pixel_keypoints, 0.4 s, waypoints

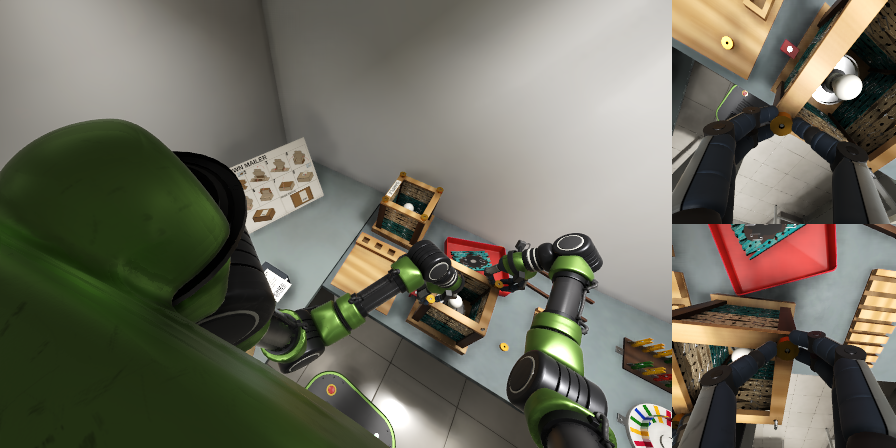R 493 178 827, 1 58 82, 93 29 -22, 14, tips 0 -15 144, 12 14 145, -12 18 147. L 282 218 801, 0 58 81, 100 7 -5, 14, tips 0 15 144, 12 -15 146, -12 -17 146. Base. Camera 993, 0 -58 -82

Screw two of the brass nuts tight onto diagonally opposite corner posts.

R681559499657583499664589499t500528484i500483492m500472487 L607584498598611496590607500t500471483i500525488m500523490 B500500500
